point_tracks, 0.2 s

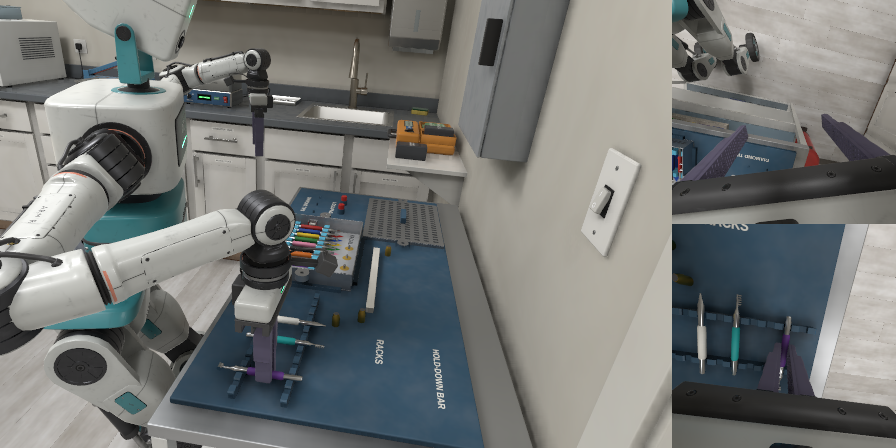R -109 226 677, -7 91 42, -14 41 -90, 11. L -248 -247 1381, -7 91 42, -22 -42 88, 128. Base. Camera 533, 7 -91 -42
0: (264.8, 304.3, 0.627)
1: (267.4, 361.3, 0.691)
2: (261.8, 375.4, 0.663)
10: (256.7, 106.7, 1.331)
11: (255.4, 139.3, 1.446)
12: (258.3, 151.7, 1.316)
base: (0.000, 0.000, 0.000)

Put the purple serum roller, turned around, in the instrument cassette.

0: (264.7, 301.0, 0.624)
1: (266.5, 361.0, 0.684)
2: (262.8, 370.0, 0.666)
